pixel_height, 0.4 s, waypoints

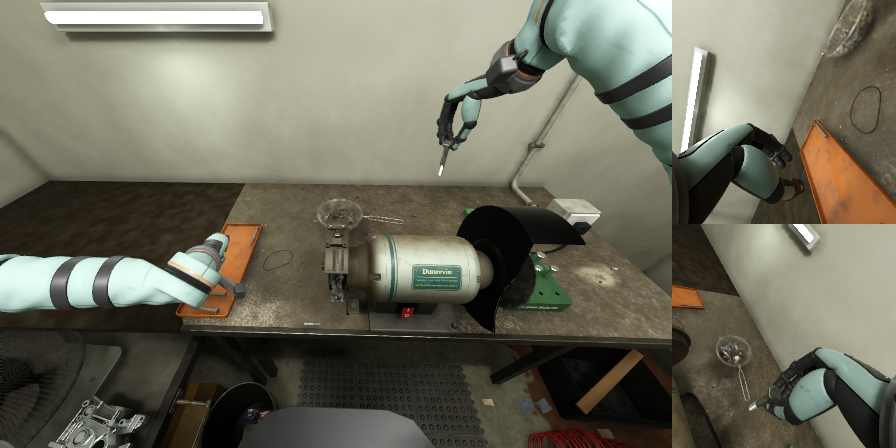R 207 168 401, 0 100 0, -32 0 95, 10, tips 14 26 104, 17 51 105, 3 45 105. L -281 425 343, -38 87 32, -4 33 -94, 25, tips 13 -21 105, 17 -58 105, 4 -58 105. Base. Head 2 40. Camera 550, 0 68 73, 100 0 0

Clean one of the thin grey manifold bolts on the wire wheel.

R453140383500500500490t501508498i500493498m501499500 L218256123498501497500t500500500i500499500 B500500500
